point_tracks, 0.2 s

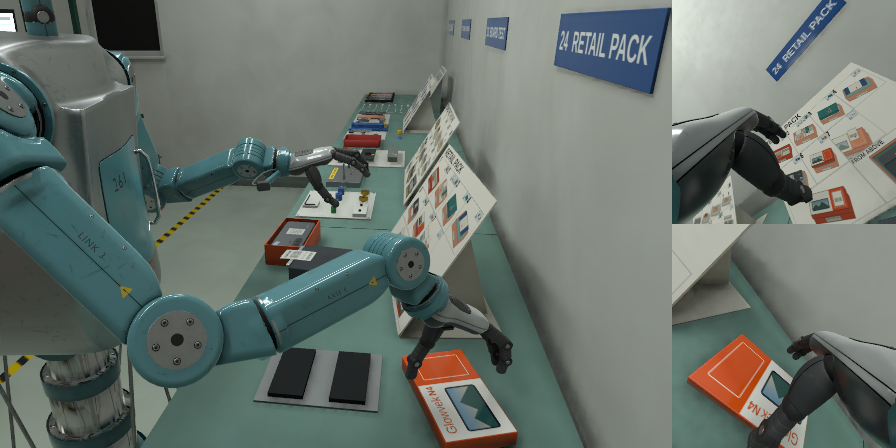R 176 213 754, 1 93 37, 98 -7 17, 96, tips 15 -20 119, 21 114 119, 4 114 121. L 28 -80 1105, 72 64 26, -69 68 25, 80, tips 15 0 125, 21 -94 125, 4 -94 125. Base. Camera 537, -1 -93 -37
0: (461.5, 296.3, 0.710)
1: (416.8, 372.3, 0.744)
2: (491.1, 362.9, 0.764)
3: (0.015, -0.020, 0.119)
4: (0.021, 0.114, 0.119)
5: (0.004, 0.114, 0.121)
10: (307.3, 148.2, 1.073)
11: (332.2, 201.8, 1.117)
12: (364.5, 169.6, 1.093)
13: (0.015, 0.000, 0.125)
14: (0.021, -0.094, 0.125)
15: (0.004, -0.094, 0.125)
base: (0.000, 0.000, 0.000)

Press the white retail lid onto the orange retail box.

0: (460.8, 296.0, 0.711)
1: (416.7, 372.4, 0.745)
2: (491.0, 362.8, 0.764)
5: (0.004, 0.115, 0.120)
10: (307.3, 148.3, 1.074)
11: (332.2, 202.0, 1.118)
12: (364.5, 169.8, 1.093)
